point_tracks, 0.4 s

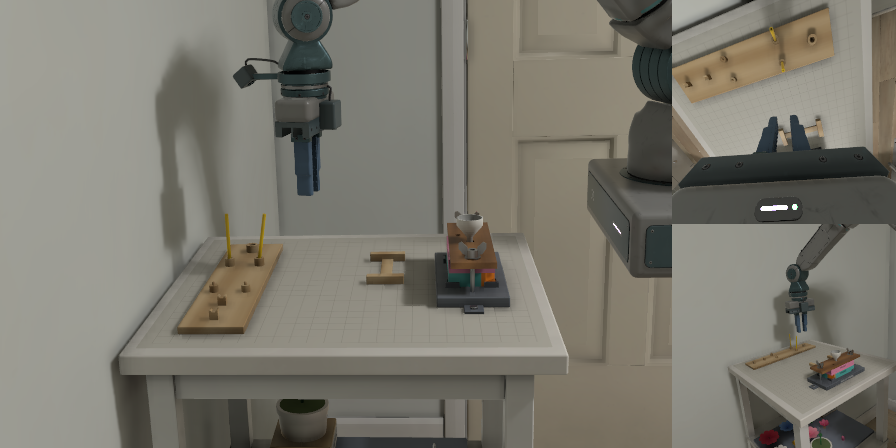R -37 -53 1304, 3 97 26, 30 -26 92, 17. Base. Camera 1242, -4 -96 -26
0: (304.1, 94.3, 1.273)
1: (303.1, 186.4, 1.286)
2: (312.0, 180.4, 1.321)
base: (0.000, 0.000, 0.000)

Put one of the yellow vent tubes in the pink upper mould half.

0: (234.3, 99.1, 1.297)
1: (233.7, 189.4, 1.312)
2: (244.2, 183.3, 1.346)
